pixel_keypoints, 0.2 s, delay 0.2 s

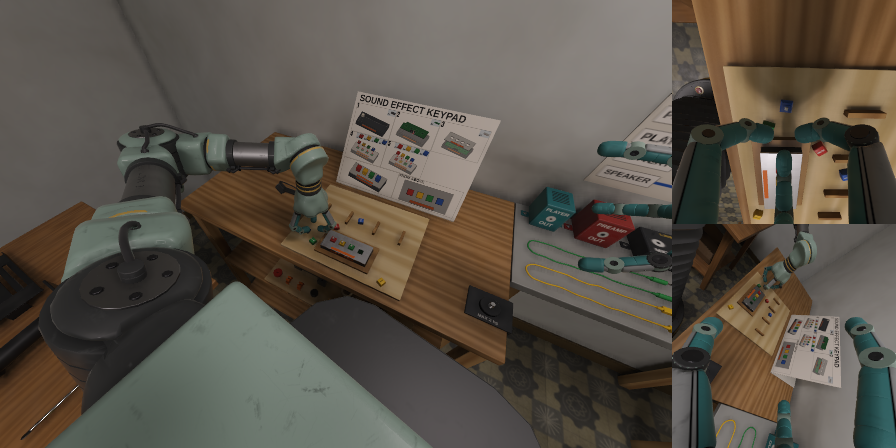R 359 -21 317, -66 -12 75, 42 -88 23, 142, tips 0 -82 147, 71 41 147, -71 41 147. L -63 10 676, 0 64 77, -6 -77 64, 26, tips 0 22 133, 18 -11 133, -18 -10 133. Base. Camera 570, 0 -65 -76

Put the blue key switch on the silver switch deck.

R902488501 L464456529470493524467510525t500500500i500500500m500500500 B500500500
